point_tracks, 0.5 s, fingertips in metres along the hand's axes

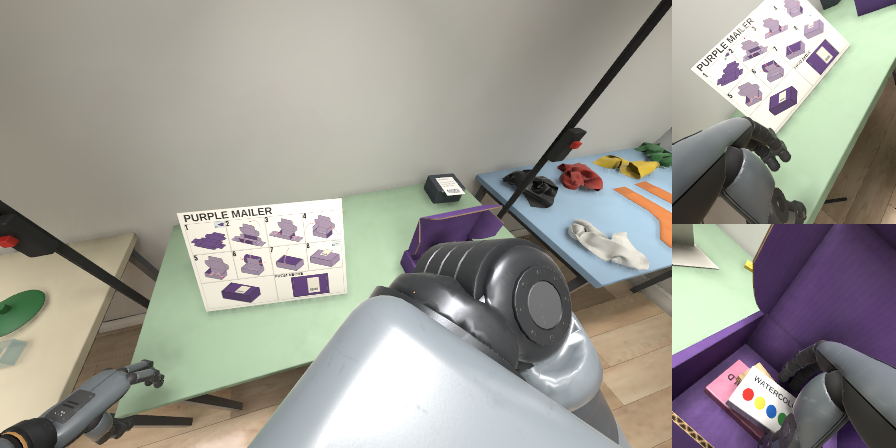R 340 140 714, -1 65 76, -35 -72 60, 65, tips 17 5 124, 27 86 125, 6 87 125, -13 41 63. L -372 337 425, 0 67 74, -19 73 -66, 48, tips 17 -14 124, 26 -79 124, 6 -79 125, -13 -40 66. Base. Head -51 48. Camera 667, 0 -67 -74
0: (457.7, 245.5, 0.623)
1: (450.3, 278.6, 0.688)
2: (433.3, 256.3, 0.740)
3 thumb: (0.017, 0.005, 0.124)
4 index: (0.027, 0.086, 0.125)
5 middle: (0.006, 0.087, 0.125)
6 ring: (-0.013, 0.041, 0.063)
10: (86.9, 394.3, 0.336)
11: (124.4, 424.6, 0.402)
12: (152.0, 379.7, 0.447)
13 thumb: (0.017, -0.014, 0.124)
14 index: (0.026, -0.079, 0.124)
15 middle: (0.006, -0.079, 0.125)
16 ring: (-0.013, -0.040, 0.066)
base: (0.000, 0.000, 0.000)
head: (-0.885, 0.838)

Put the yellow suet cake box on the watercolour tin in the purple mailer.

0: (462.9, 241.2, 0.599)
1: (454.7, 275.8, 0.665)
2: (436.8, 253.2, 0.716)
3 thumb: (0.017, 0.006, 0.124)
4 index: (0.027, 0.087, 0.125)
6 ring: (-0.013, 0.041, 0.067)
10: (86.9, 394.2, 0.336)
11: (124.3, 424.7, 0.402)
12: (152.0, 379.7, 0.447)
13 thumb: (0.016, -0.015, 0.124)
14 index: (0.027, -0.079, 0.124)
15 middle: (0.006, -0.078, 0.124)
